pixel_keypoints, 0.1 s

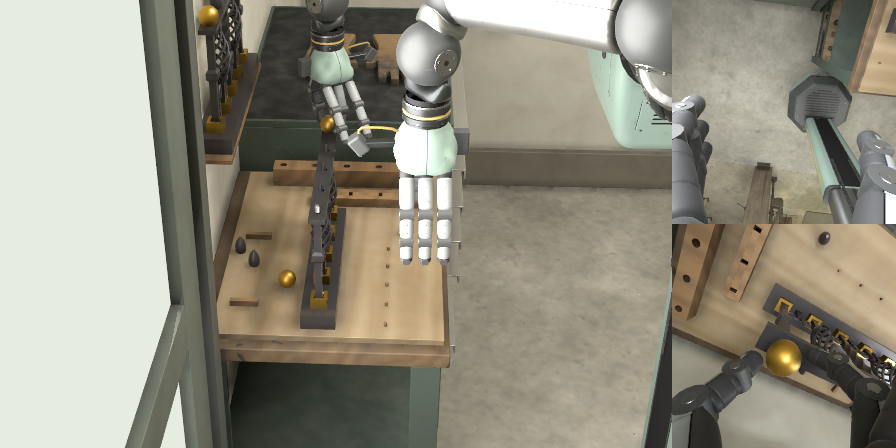R -14 -191 2062, 1 85 52, 50 45 -74, 37, tips 0 -28 145, 23 99 132, 0 27 147, -23 99 132. L 112 -4 1450, 1 85 52, 3 -52 85, 126, tips 0 76 145, 23 -74 147, 0 -74 147, -23 -74 147. Base. Camera 2025, -1 -85 -52

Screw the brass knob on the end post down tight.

R492254500480339495504349505t500500500i500503498m500500500r500502498 L588371500 B500500500
